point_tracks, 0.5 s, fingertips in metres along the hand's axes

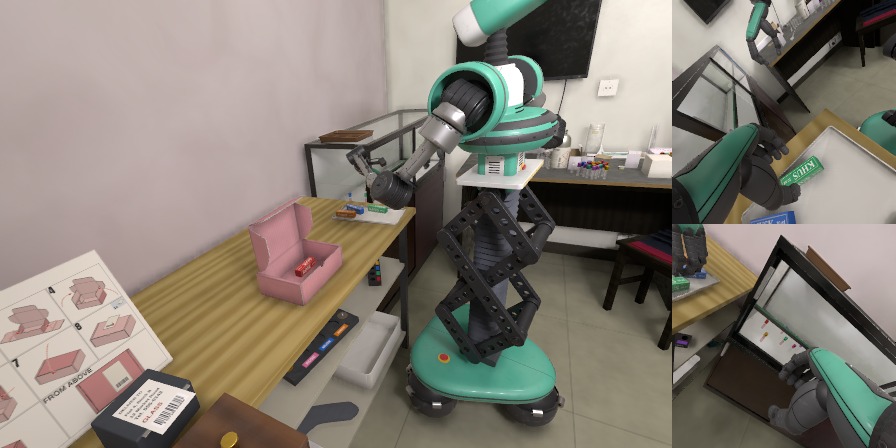R 451 -267 1561, 2 89 46, -85 -23 48, 40, tips 15 19 124, 21 74 125, 4 74 125, -13 74 122, -27 77 109. L 174 -121 1395, 11 91 41, -61 39 -69, 44, tips 15 -17 125, 21 -76 125, 4 -76 126, -13 -76 121, -28 -79 110. Base. Camera 563, -10 -90 -41
0: (434.0, 140.5, 1.505)
1: (437.5, 167.1, 1.546)
2: (424.9, 165.2, 1.575)
3 thumb: (0.015, 0.019, 0.124)
4 index: (0.021, 0.074, 0.125)
5 middle: (0.004, 0.074, 0.125)
6 ring: (-0.013, 0.074, 0.122)
7 little: (-0.027, 0.077, 0.109)
10: (374.6, 166.3, 1.346)
11: (372.3, 196.7, 1.373)
12: (380.3, 191.7, 1.417)
13 thumb: (0.015, -0.017, 0.125)
14 index: (0.021, -0.076, 0.125)
15 middle: (0.004, -0.076, 0.126)
16 ring: (-0.013, -0.076, 0.121)
17 little: (-0.028, -0.079, 0.110)
base: (0.000, 0.000, 0.000)

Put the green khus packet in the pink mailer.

0: (434.1, 140.5, 1.505)
1: (437.5, 167.1, 1.546)
2: (424.9, 165.2, 1.575)
10: (376.1, 176.6, 1.366)
11: (374.3, 206.4, 1.393)
12: (381.3, 201.3, 1.436)
13 thumb: (0.015, -0.019, 0.125)
14 index: (0.021, -0.075, 0.125)
15 middle: (0.004, -0.075, 0.126)
17 little: (-0.028, -0.078, 0.110)
